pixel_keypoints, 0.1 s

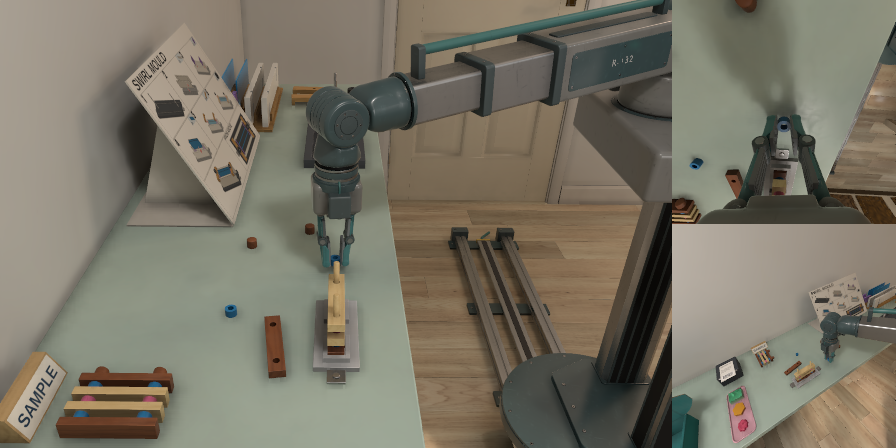R -1 48 954, -1 86 50, 99 -5 11, 16. Camera 554, 1 -86 -50

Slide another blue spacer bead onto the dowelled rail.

R499410444492520449505519447
